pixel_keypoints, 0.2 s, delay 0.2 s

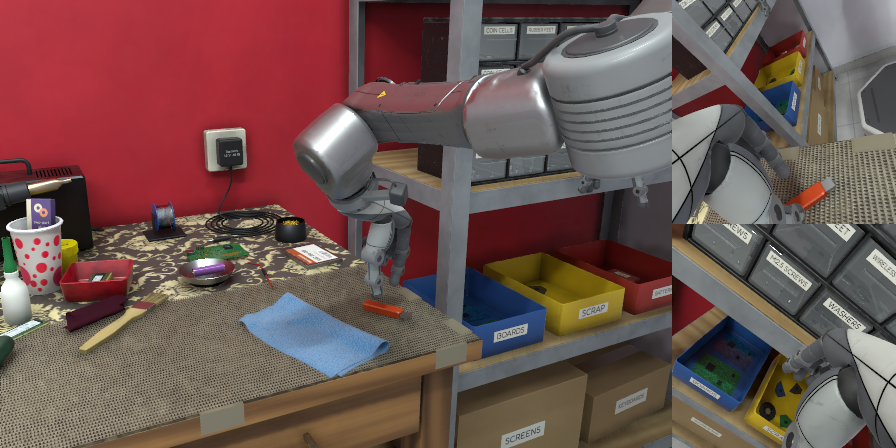R 507 -56 1183, 0 95 30, -45 -27 85, 104, tips 9 -10 133, 25 112 135, 7 113 135, -11 113 131. L 70 81 895, 0 95 31, -54 26 -80, 16, tips 15 -27 134, 16 -73 135, 7 -47 80, -11 -43 71. Camera 1148, 0 -95 -30

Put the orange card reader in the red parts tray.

R782356500802465500747442500 L552494509545623510555610506t500500500i500498500m499500501r500500501
